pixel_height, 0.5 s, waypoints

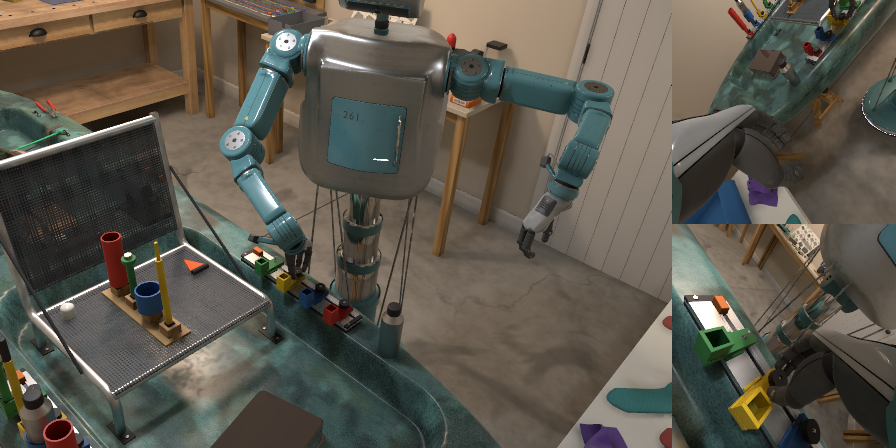R -35 1034 1318, 1 100 0, 41 0 91, 27, tips 15 26 124, 24 68 125, 6 67 125. L 519 818 1187, 25 95 19, 76 -31 58, 40, tips 15 -19 124, 24 -74 125, 6 -74 126. Base. Camera 1066, 4 55 83, 100 -6 0

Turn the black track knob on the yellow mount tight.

R297269032500536501480t501512498i499495499m500493498 L536243247500500500499t500499500i500500500m500501500 B501500500
